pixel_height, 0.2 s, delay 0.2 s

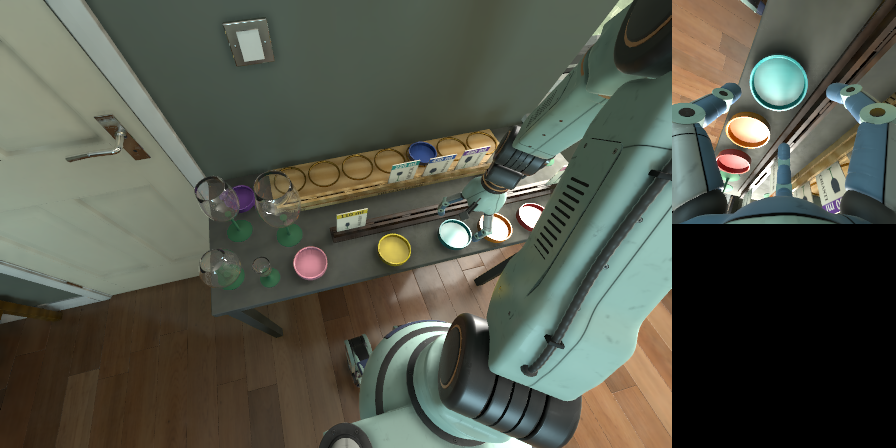R 346 632 353, 0 100 -1, -23 1 97, 105, tips 0 -61 147, 52 30 146, -52 30 147. Base. Head -14 62. Camera 717, 0 88 47, 100 0 0

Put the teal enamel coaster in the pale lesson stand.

R459227054500499500501t500500500i500500500m500500500 B500500500 E501500
